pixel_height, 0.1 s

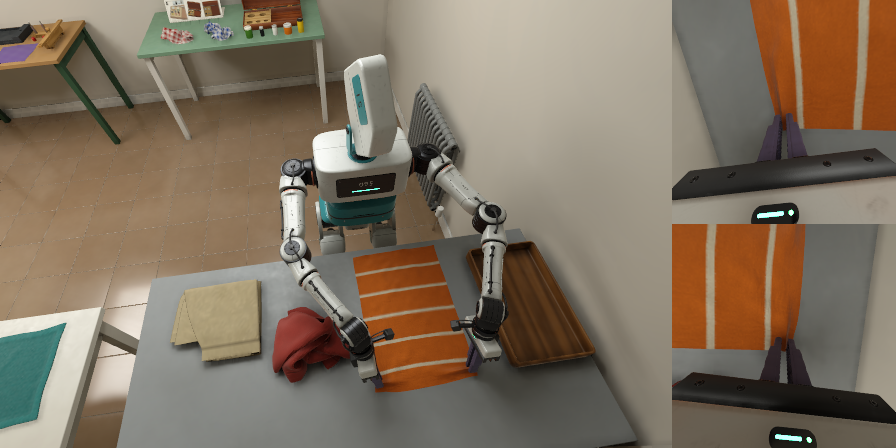R 85 1118 184, 28 90 -32, 8 -36 -93, 11. L 382 1119 225, -1 93 -36, -13 36 93, 9. Base. Camera 1143, -3 82 58, 100 4 0

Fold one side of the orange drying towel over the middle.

R378382028500500500529 L471367026500500500531 B500500500
